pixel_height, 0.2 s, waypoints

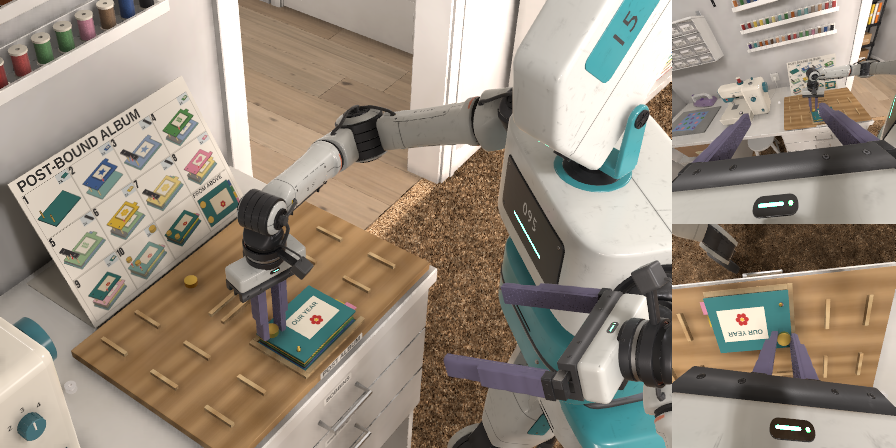R -120 1209 1098, 0 100 0, -78 0 -63, 24. L 163 798 720, -78 37 50, 56 6 83, 128. Base. Camera 1279, -1 66 75, 100 1 0

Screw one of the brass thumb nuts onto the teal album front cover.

R270326069501600500489 L486328480 B500500500
